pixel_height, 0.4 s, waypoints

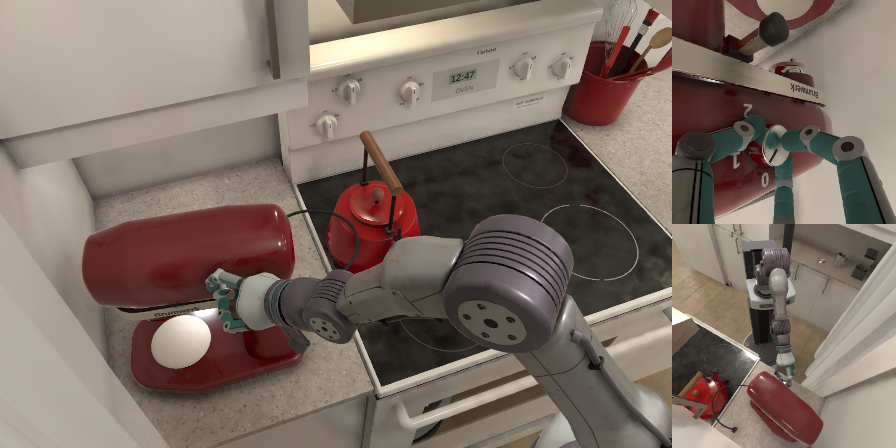R -160 674 412, -72 57 39, -67 -43 -60, 21, tips 0 -23 122, 5 3 115, -20 11 122. Camera 958, 0 77 63, 100 0 0

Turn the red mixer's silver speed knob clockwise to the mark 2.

R221298284491515560484t500515494i499499500m517490492
